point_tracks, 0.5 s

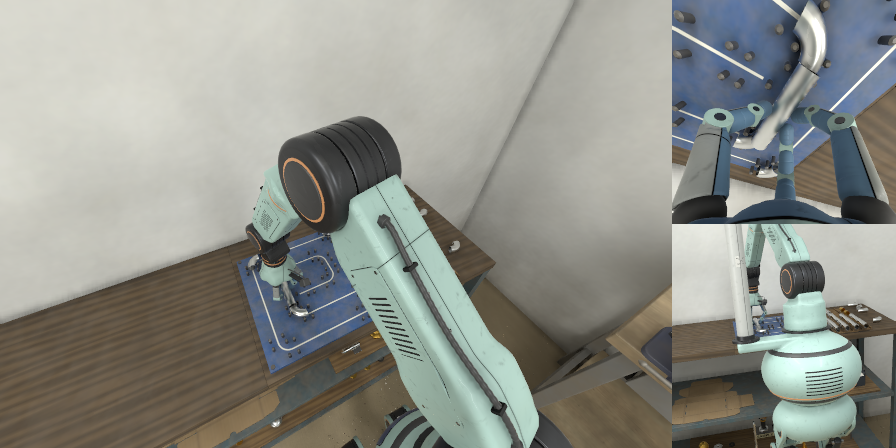R -155 188 771, -1 68 73, -88 34 -33, 22, tips 0 -24 146, 11 11 143, -13 11 143. Base. Camera 1529, 0 -70 -71
0: (276.0, 264.1, 0.683)
1: (288.9, 284.4, 0.778)
2: (275.4, 290.3, 0.764)
3: (0.000, -0.024, 0.146)
4: (0.011, 0.011, 0.143)
5: (-0.013, 0.011, 0.143)
base: (0.000, 0.000, 0.000)

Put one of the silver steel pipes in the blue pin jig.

0: (276.1, 265.7, 0.699)
1: (286.8, 287.6, 0.788)
2: (278.3, 291.4, 0.780)
3: (0.000, -0.012, 0.142)
4: (0.007, 0.005, 0.140)
5: (-0.008, 0.004, 0.140)
